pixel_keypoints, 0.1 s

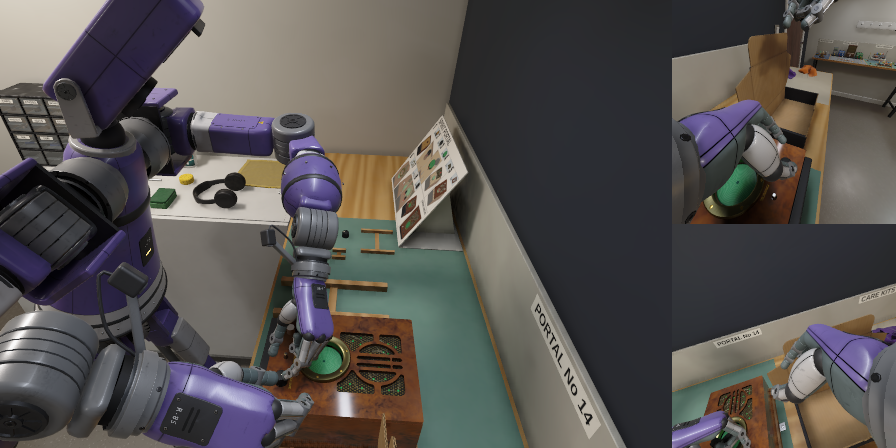R -54 177 416, 38 23 90, 83 34 -44, 17, tips 15 24 125, 15 69 126, 6 44 74, -10 40 66. L -88 220 627, -51 84 21, -54 -50 67, 20, tips 15 -22 124, 15 -71 125, 6 -43 74, -10 -40 66. Base. Camera 1641, 2 -81 -58

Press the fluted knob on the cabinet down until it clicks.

R374781498433732501463762496t500500500i500500500r500500500 L480626523439701518451727520t500500500i500500500m500500500r500500500 B500500500
